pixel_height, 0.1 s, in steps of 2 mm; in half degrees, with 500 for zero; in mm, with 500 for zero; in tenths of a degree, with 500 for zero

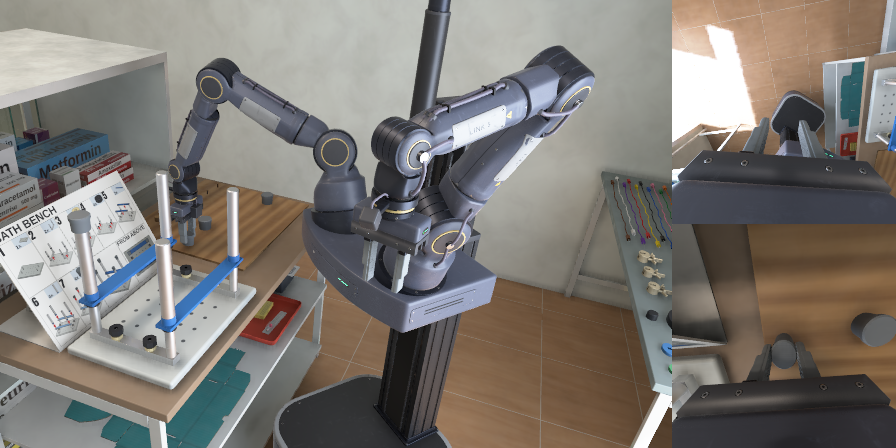R -383 852 1438, 0 100 0, 34 0 94, 33. L 115 479 722, 0 100 0, -83 0 55, 42. Base. Camera 1618, 4 47 88, 100 -8 0

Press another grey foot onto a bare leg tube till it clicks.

R189229399500495500496 L382277569 B500500500
